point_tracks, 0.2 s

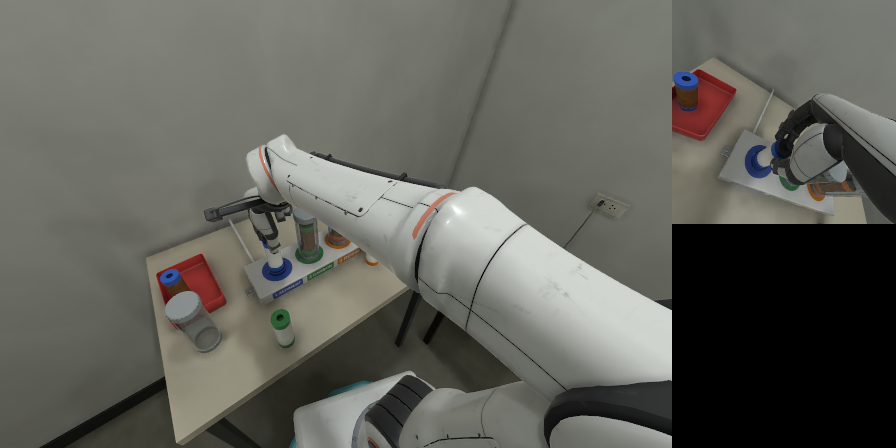R -166 39 634, 0 75 67, -48 -58 66, 33, tips 21 38 176, 34 93 178, 8 93 177, -14 60 80, -31 59 72. Camera 608, 0 -75 -67
0: (259.2, 200.0, 0.554)
1: (272.2, 245.5, 0.616)
2: (265.6, 232.2, 0.651)
3: (0.021, 0.038, 0.176)
4: (0.034, 0.093, 0.178)
5: (0.008, 0.093, 0.177)
6: (-0.014, 0.060, 0.080)
7: (-0.031, 0.059, 0.072)

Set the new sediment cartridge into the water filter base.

0: (259.0, 199.4, 0.553)
1: (272.2, 245.5, 0.614)
2: (265.3, 231.4, 0.651)
4: (0.034, 0.096, 0.178)
5: (0.008, 0.095, 0.177)
6: (-0.015, 0.060, 0.080)
7: (-0.030, 0.059, 0.072)
